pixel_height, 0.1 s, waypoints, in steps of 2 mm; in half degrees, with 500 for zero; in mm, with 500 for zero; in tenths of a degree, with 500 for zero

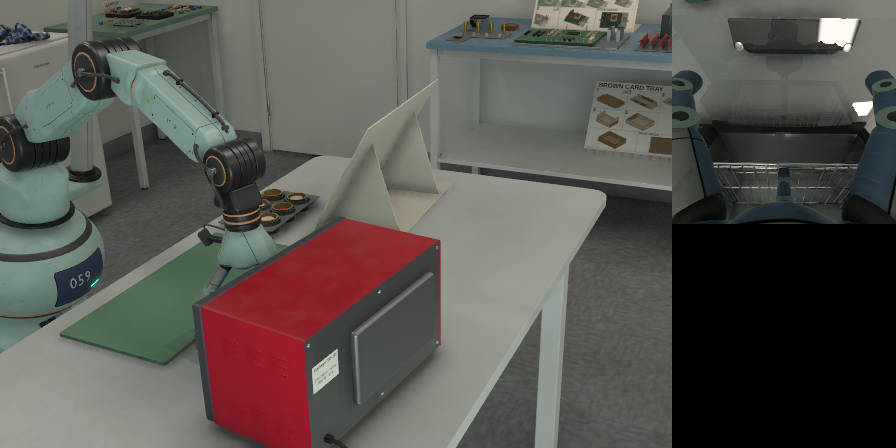R -167 684 1247, 5 100 -3, 90 -3 43, 142, tips 0 -95 138, 83 48 138, -83 48 138. Base. Camera 1520, -2 40 92, 100 5 0

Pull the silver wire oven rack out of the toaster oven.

R232300418499500498500i500500500m501499501 B500500500
